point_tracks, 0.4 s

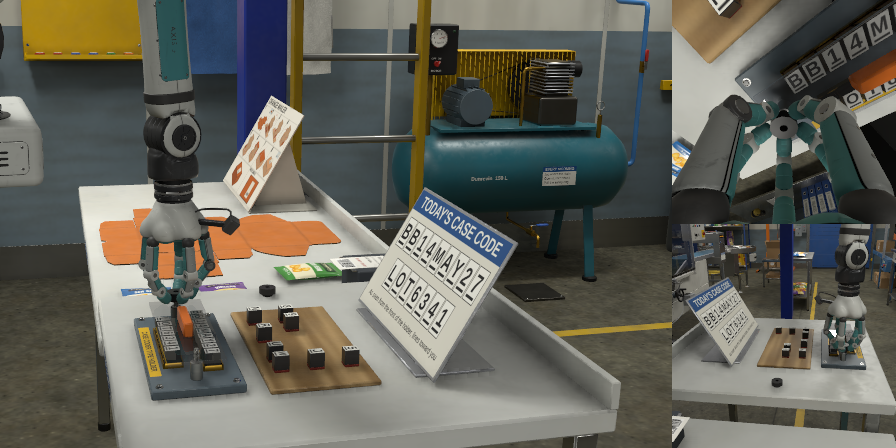R -255 106 1606, -2 97 25, -96 6 -29, 27, tips 0 -22 147, 21 -7 147, 13 17 148, -12 17 147, -20 -6 147. Base. Camera 563, 2 -97 -25
0: (173.2, 216.5, 1.576)
1: (189.5, 288.6, 1.613)
2: (159.9, 290.8, 1.599)
3: (0.000, -0.022, 0.147)
4: (0.021, -0.007, 0.147)
5: (0.013, 0.017, 0.148)
6: (-0.012, 0.017, 0.147)
7: (-0.020, -0.006, 0.147)
base: (0.000, 0.000, 0.000)

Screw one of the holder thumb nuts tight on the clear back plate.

0: (173.4, 216.9, 1.577)
1: (182.7, 291.5, 1.601)
2: (166.8, 289.0, 1.611)
3: (0.000, -0.012, 0.141)
4: (0.007, -0.003, 0.139)
5: (0.003, 0.005, 0.138)
6: (-0.004, 0.005, 0.139)
7: (-0.005, -0.002, 0.139)
